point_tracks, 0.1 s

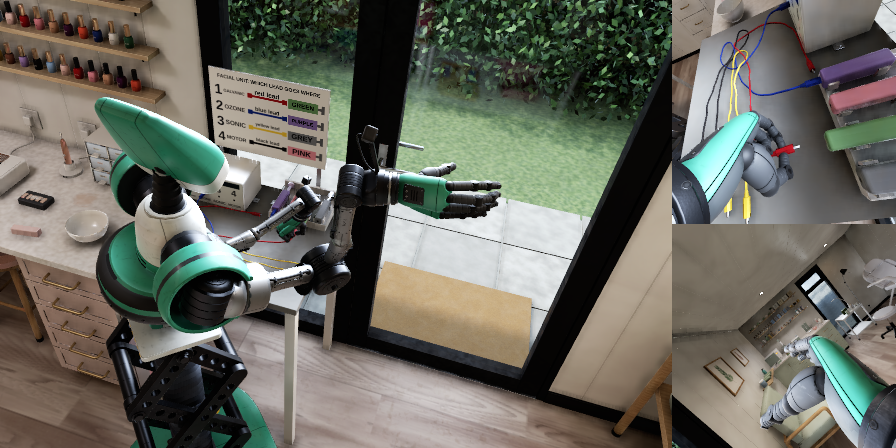R 247 -84 1033, 87 -23 43, 49 41 -77, 96, tips 15 -12 123, 21 106 124, 4 106 125, -13 107 122, -28 104 102. L -136 40 1886, 25 59 77, 97 -13 -21, 0, tips 17 -36 106, 18 -57 107, 7 -46 62, -11 -43 56, -22 -42 51. Base. Camera 1294, 6 -76 -65
0: (417.3, 190.2, 0.982)
1: (450.0, 166.2, 1.078)
2: (492.9, 188.2, 0.989)
3: (0.015, -0.012, 0.123)
4: (0.021, 0.106, 0.124)
5: (0.004, 0.106, 0.125)
6: (-0.013, 0.107, 0.122)
7: (-0.028, 0.104, 0.102)
10: (282.7, 213.4, 1.793)
11: (297.1, 234.7, 1.883)
12: (291.2, 235.5, 1.888)
13: (0.017, -0.036, 0.106)
14: (0.018, -0.057, 0.107)
15: (0.007, -0.046, 0.062)
16: (-0.011, -0.043, 0.056)
17: (-0.022, -0.042, 0.051)
base: (0.000, 0.000, 0.000)

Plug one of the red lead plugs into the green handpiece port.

0: (417.0, 190.0, 0.982)
1: (449.8, 166.0, 1.078)
2: (492.6, 188.0, 0.989)
10: (282.7, 213.5, 1.793)
11: (297.0, 234.7, 1.884)
12: (291.2, 235.5, 1.888)
13: (0.018, -0.047, 0.101)
14: (0.020, -0.046, 0.102)
16: (-0.011, -0.043, 0.055)
17: (-0.021, -0.042, 0.050)
